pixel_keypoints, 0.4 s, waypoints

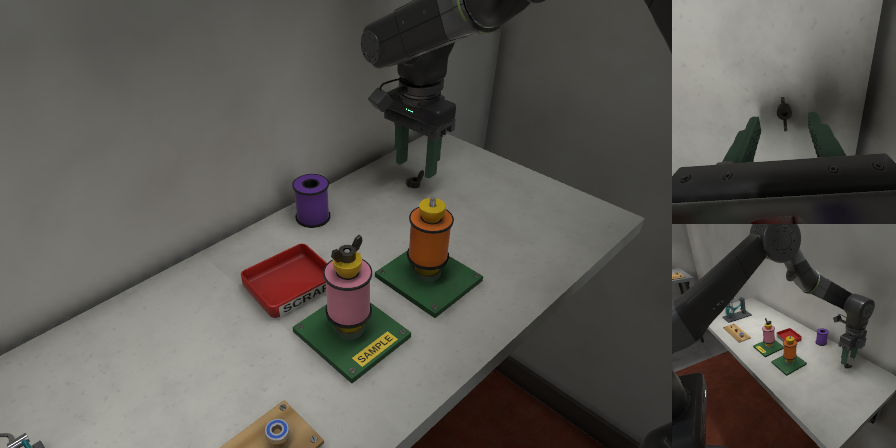R 137 -105 962, 3 79 61, -69 -42 59, 54. Base. Camera 552, -3 -79 -61

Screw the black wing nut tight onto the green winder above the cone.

R582337522594443520562419520 B500500500
